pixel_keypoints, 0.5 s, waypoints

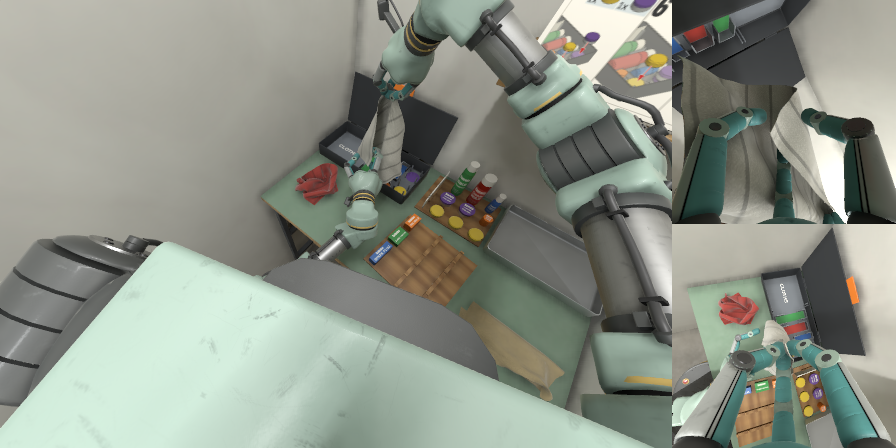R 118 -303 526, -12 -2 99, 99 -9 12, 0, tips 0 -5 147, 9 6 149, -6 2 149. L 96 -202 718, 13 -84 52, -99 -11 6, 46, tips 0 31 147, 27 -16 147, -27 -16 146. Base. Head 22 60. Camera 1525, 0 -50 -87

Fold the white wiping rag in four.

R575242500537300494564298505t500530478i463478466m538479464 L528448498522402497538404499t500491500i492504500m508505500 B500500500
